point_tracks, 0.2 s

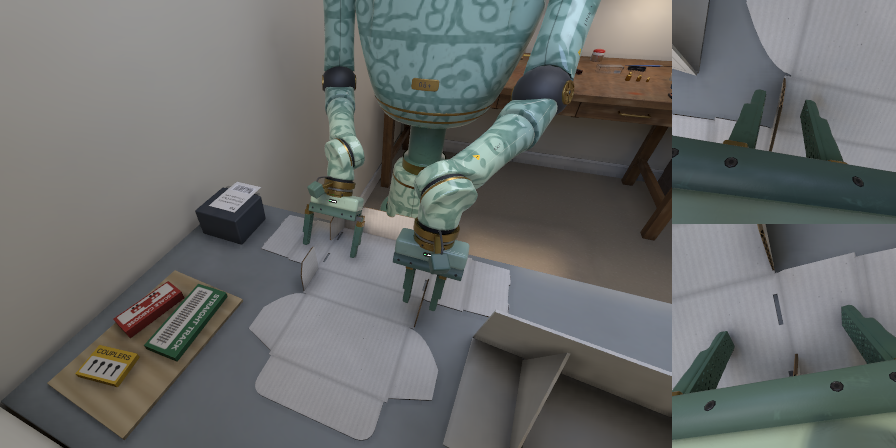R -14 49 789, -16 96 22, -92 -23 33, 108. L 150 132 609, -5 88 48, -92 -23 32, 36. Base. Camera 559, -4 -77 -64
0: (337.0, 193.3, 0.763)
1: (354.7, 251.4, 0.768)
2: (304.2, 237.7, 0.810)
10: (432.2, 239.8, 0.552)
11: (403.9, 292.6, 0.618)
12: (435.4, 302.2, 0.600)
base: (0.000, 0.000, 0.000)

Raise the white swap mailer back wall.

0: (337.9, 197.0, 0.777)
1: (355.1, 254.3, 0.779)
2: (305.2, 240.8, 0.822)
10: (432.0, 239.9, 0.553)
11: (403.7, 292.7, 0.619)
12: (435.1, 302.3, 0.601)
